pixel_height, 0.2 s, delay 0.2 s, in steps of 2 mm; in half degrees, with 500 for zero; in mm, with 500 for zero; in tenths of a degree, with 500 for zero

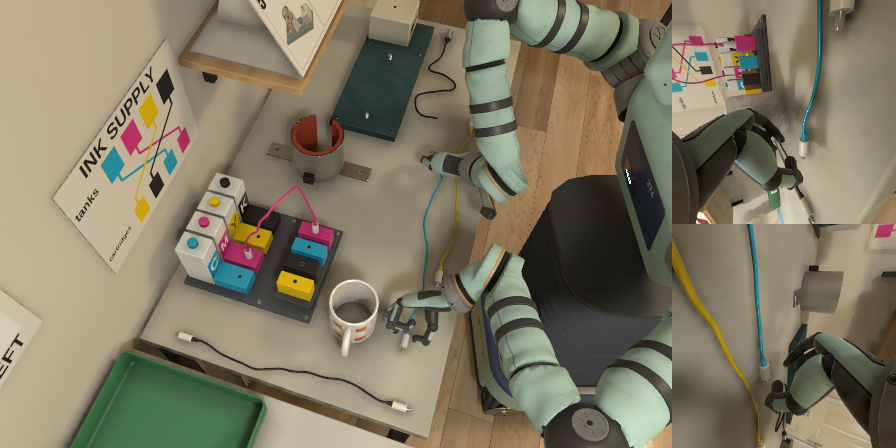R 225 913 680, 18 71 68, -97 0 26, 13, tips 14 21 91, 14 58 91, 5 36 62. L 116 912 299, -30 70 -65, 91 0 -42, 14, tips 14 -21 91, 14 -58 91, 6 -37 62. Base. Camera 1739, 0 87 50, 100 0 0

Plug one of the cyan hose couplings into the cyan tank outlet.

R442166401500500500501t501499499i500499500m499500500 L402342401500501500501t500501500i500500500m500500500 B500500500
